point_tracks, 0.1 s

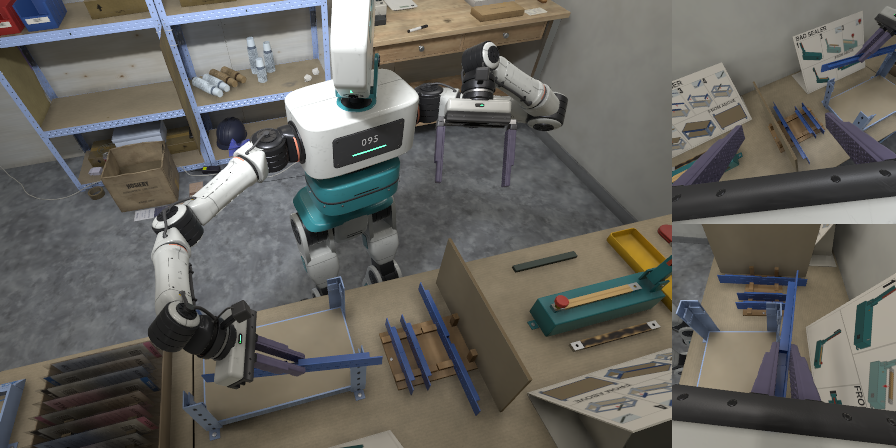R -77 273 769, 68 44 59, 9 75 -66, 16. L 290 -96 841, -8 100 -2, -99 -7 11, 128. Base. Camera 1835, -4 -66 -75
0: (245.6, 347.5, 0.699)
1: (295.5, 354.0, 0.781)
2: (295.9, 372.1, 0.757)
10: (474.8, 122.5, 0.843)
11: (435.5, 176.1, 0.849)
12: (506.8, 180.4, 0.833)
base: (0.000, 0.000, 0.000)

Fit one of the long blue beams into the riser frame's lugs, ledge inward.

0: (228.3, 357.3, 0.705)
1: (278.0, 362.4, 0.789)
2: (279.2, 372.4, 0.776)
10: (474.9, 122.4, 0.843)
11: (435.6, 176.0, 0.849)
12: (506.9, 180.4, 0.833)
